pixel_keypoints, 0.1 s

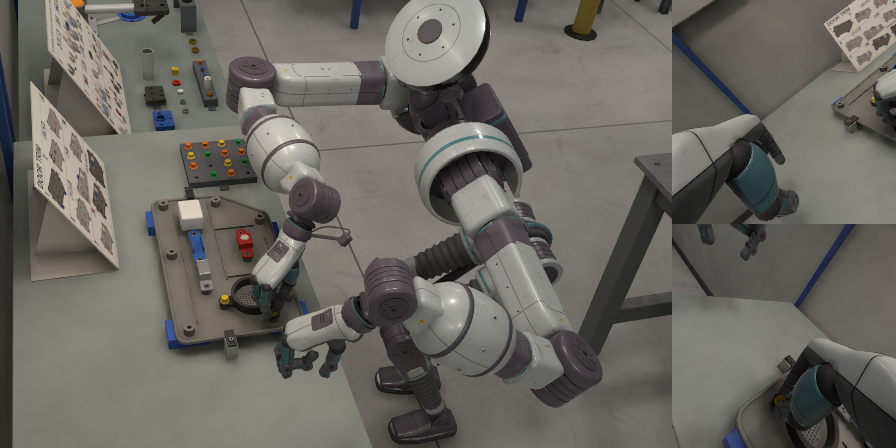R -134 178 1768, -10 77 63, -72 38 -58, 0, tips 21 44 153, 24 72 155, 9 55 79. L -53 262 1485, -11 76 64, 99 1 16, 29, tips 22 -24 153, 22 -93 155, 9 -54 92. Base. Camera 1348, 10 -76 -64

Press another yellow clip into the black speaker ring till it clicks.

R440566503441622505432631503t503524492i504476490m500500499 L475649500482716500455716500t500500500i500500499m500500500 B500500500
